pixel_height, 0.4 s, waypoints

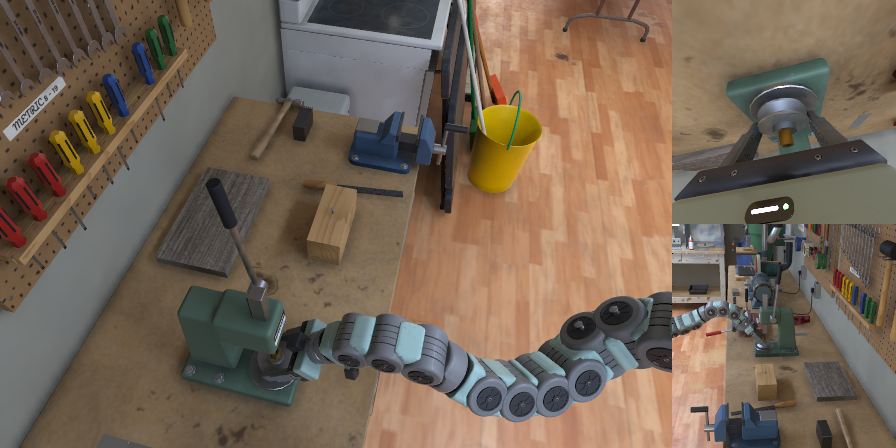R -123 988 392, -65 74 17, -25 0 -97, 78. Base. Camera 1057, 1 79 61, 100 -1 0

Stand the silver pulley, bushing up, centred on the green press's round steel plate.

R274358063499499500518 B500500500
